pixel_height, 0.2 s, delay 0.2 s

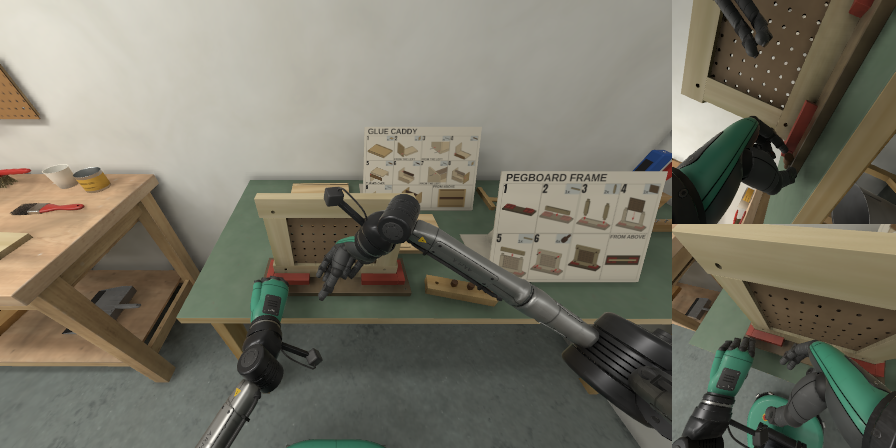R -25 412 286, -53 73 -42, -4 47 88, 67, tips 15 6 124, 24 88 126, 7 88 126, -10 40 66, -21 39 60. L -165 526 337, -40 70 59, -25 54 -80, 13, tips 15 -27 124, 15 -67 126, 6 -44 74, -10 -40 66, -21 -39 60. Base. Head 0 39. Camera 558, 0 66 75, 100 0 0

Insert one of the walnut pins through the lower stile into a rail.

R323282146500500500499t500500500i500500500m500501500r500500500l500500500 L271290032500500500501t500500500i500500500m500500500r500499500l500500500 B500500500 E500500
